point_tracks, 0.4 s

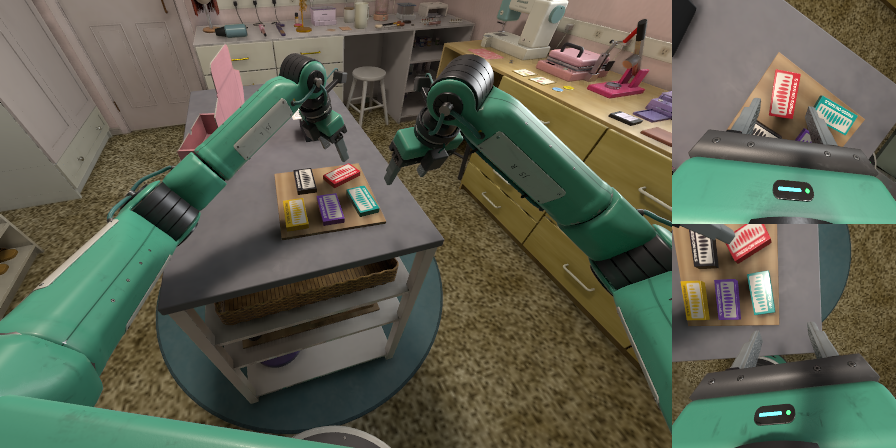R 145 -103 583, -13 40 91, 93 -26 25, 68. L -3 -191 726, 30 47 83, 62 57 -54, 67. Base. Head 7 46. Camera 1297, 0 -69 -72
0: (430.6, 133.1, 0.474)
1: (386.2, 177.6, 0.572)
2: (423.3, 168.5, 0.594)
10: (317.7, 111.6, 0.627)
11: (344.5, 156.2, 0.703)
12: (323.7, 141.9, 0.750)
base: (0.000, 0.000, 0.000)
head: (0.123, 0.799)

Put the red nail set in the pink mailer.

0: (430.6, 133.1, 0.474)
1: (386.2, 177.5, 0.572)
2: (423.3, 168.5, 0.594)
10: (326.9, 129.8, 0.674)
11: (351.5, 170.2, 0.748)
12: (330.8, 155.5, 0.797)
